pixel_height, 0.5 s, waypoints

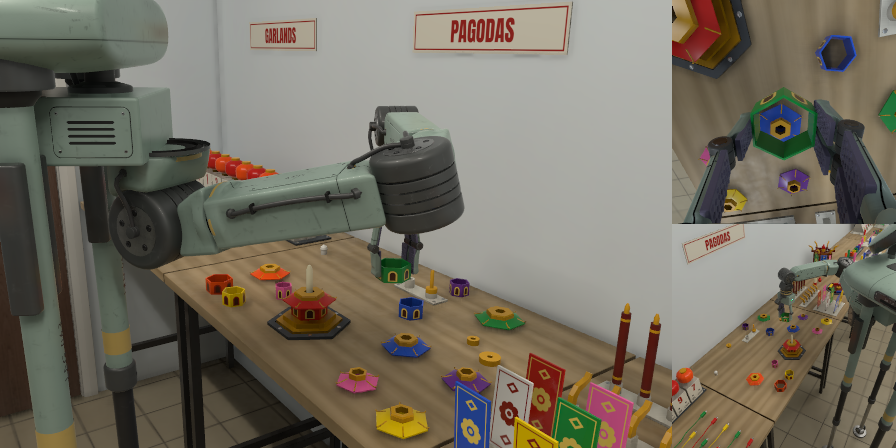R 106 370 1059, 1 100 0, 92 -1 39, 54. Base. Camera 507, 0 27 96, 100 -1 0

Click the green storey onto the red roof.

R307243160500479501491 B500500500
